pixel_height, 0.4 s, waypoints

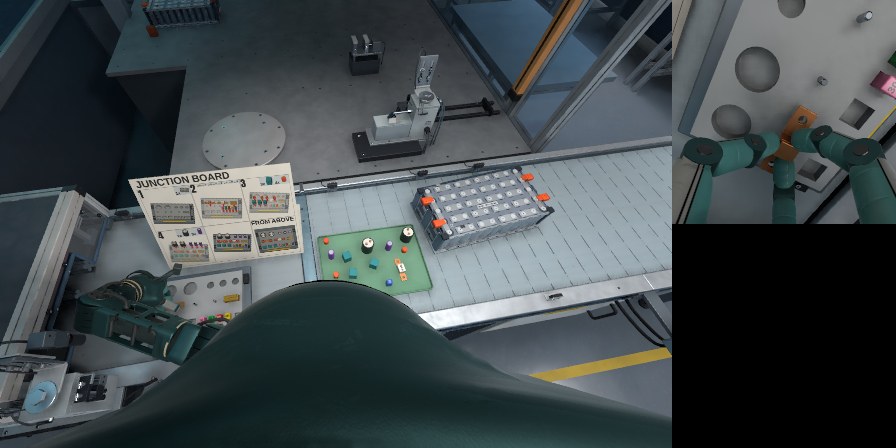R -459 775 190, 0 100 0, 16 0 -99, 14, tips 0 -13 150, 14 8 152, -14 8 152. Base. Camera 843, 0 87 50, 100 0 0

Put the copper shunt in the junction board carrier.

R167304067500498500486t500502499i491495495m510496495 B500500500
